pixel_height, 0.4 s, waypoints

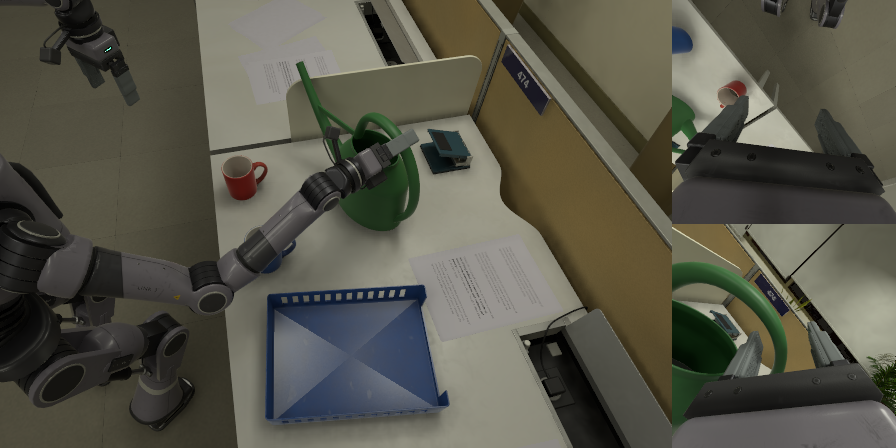R 143 643 644, 79 -2 61, 30 -85 -42, 64. L -454 588 741, 0 100 0, -85 0 53, 94. Camera 925, 1 82 57, 100 -1 0

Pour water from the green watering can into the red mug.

R410138283 L113088338
